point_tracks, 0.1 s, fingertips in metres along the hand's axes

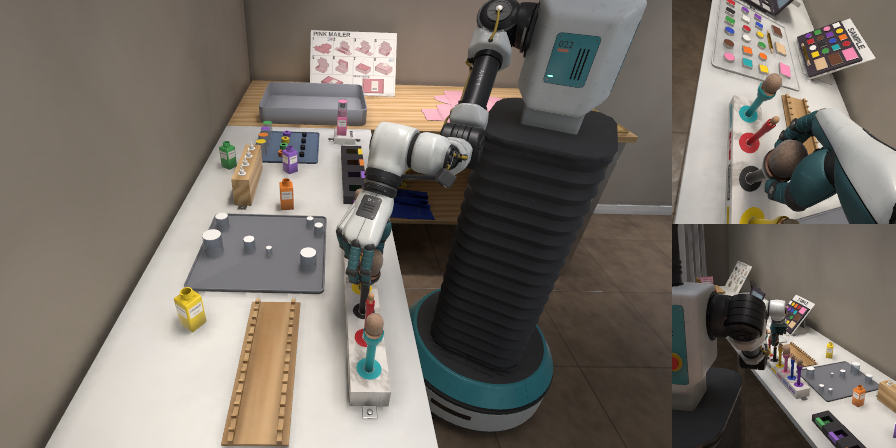R 58 83 719, -1 83 55, -49 48 -73, 35, tips 16 20 125, 24 71 126, 6 71 125, -10 43 56, -22 41 51. Base. Camera 620, 3 -82 -57
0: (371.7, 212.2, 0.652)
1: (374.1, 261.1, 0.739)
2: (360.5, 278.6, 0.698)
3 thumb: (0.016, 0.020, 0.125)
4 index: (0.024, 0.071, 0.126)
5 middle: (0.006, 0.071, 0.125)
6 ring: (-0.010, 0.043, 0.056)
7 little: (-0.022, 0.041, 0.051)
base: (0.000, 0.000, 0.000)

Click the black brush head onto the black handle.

0: (371.3, 214.6, 0.655)
1: (372.3, 265.1, 0.736)
2: (362.3, 278.0, 0.707)
3 thumb: (0.018, 0.038, 0.121)
4 index: (0.023, 0.061, 0.123)
5 middle: (0.006, 0.064, 0.123)
6 ring: (-0.011, 0.043, 0.055)
7 little: (-0.021, 0.041, 0.051)
